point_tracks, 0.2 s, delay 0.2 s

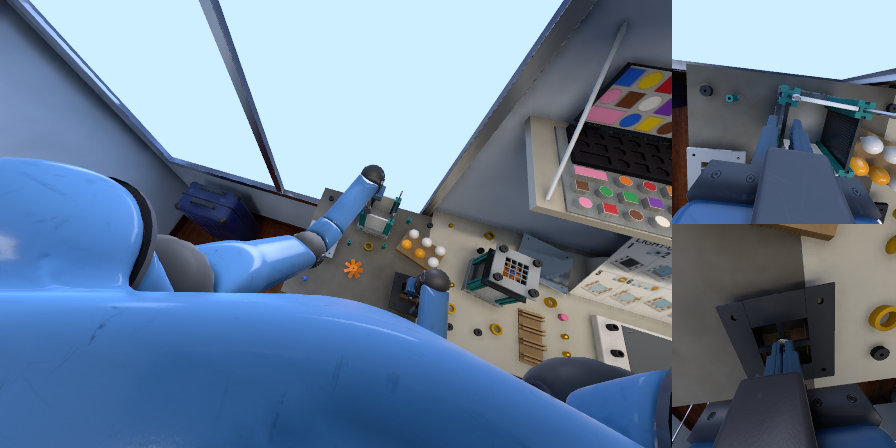R 289 266 851, 0 44 90, 95 29 -14, 5. L 142 -108 930, 11 19 98, 92 35 -17, 21. Base. Camera 935, 0 -45 -89
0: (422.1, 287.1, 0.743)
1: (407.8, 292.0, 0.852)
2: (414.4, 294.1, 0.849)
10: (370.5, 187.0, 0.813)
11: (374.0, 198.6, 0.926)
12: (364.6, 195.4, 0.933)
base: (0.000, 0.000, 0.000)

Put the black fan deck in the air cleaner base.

0: (421.5, 275.0, 0.685)
1: (407.7, 278.7, 0.799)
2: (413.3, 280.5, 0.796)
10: (355.6, 179.0, 0.810)
11: (360.5, 191.2, 0.925)
12: (351.0, 188.4, 0.931)
